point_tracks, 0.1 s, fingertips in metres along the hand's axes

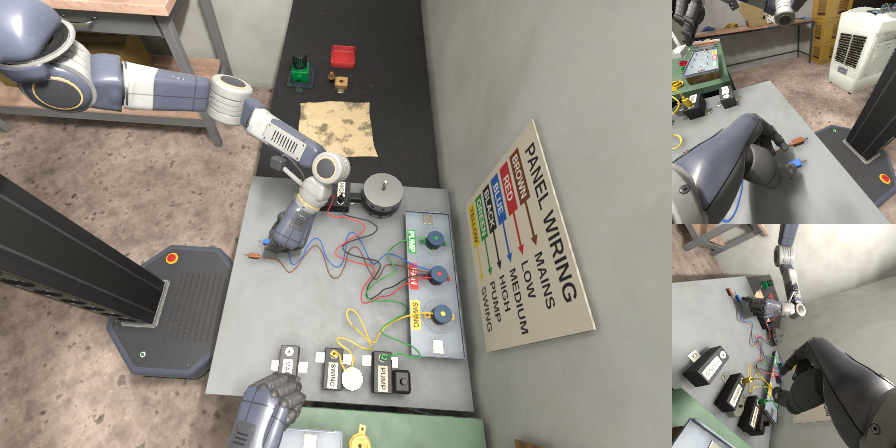R -67 271 507, 53 10 84, -7 -98 16, 10, tips 15 29 124, 15 65 126, 6 43 74, -10 40 66, -21 39 59. L -157 36 772, -55 30 78, 20 -86 47, 11, tips 15 -29 124, 15 -65 125, 6 -44 74, -10 -40 66, -21 -39 60. Base. Camera 752, 3 -45 -89
0: (232.5, 426.6, 0.406)
1: (293.2, 403.7, 0.505)
2: (292.3, 383.4, 0.510)
3 thumb: (0.015, 0.029, 0.124)
4 index: (0.015, 0.065, 0.126)
5 middle: (0.006, 0.043, 0.074)
6 ring: (-0.010, 0.040, 0.066)
7 little: (-0.021, 0.039, 0.059)
10: (291.7, 223.1, 0.678)
11: (271.7, 232.3, 0.779)
12: (268.0, 243.4, 0.765)
13 thumb: (0.015, -0.029, 0.124)
14 index: (0.015, -0.065, 0.125)
15 middle: (0.006, -0.044, 0.074)
16 ring: (-0.010, -0.040, 0.066)
17 little: (-0.021, -0.039, 0.060)
base: (0.000, 0.000, 0.000)

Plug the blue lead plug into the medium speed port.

0: (232.5, 426.9, 0.406)
1: (293.1, 404.1, 0.505)
2: (292.2, 383.5, 0.510)
6 ring: (-0.010, 0.040, 0.065)
10: (295.0, 225.6, 0.694)
11: (271.3, 232.4, 0.790)
12: (267.9, 243.3, 0.777)
14 index: (0.014, -0.065, 0.126)
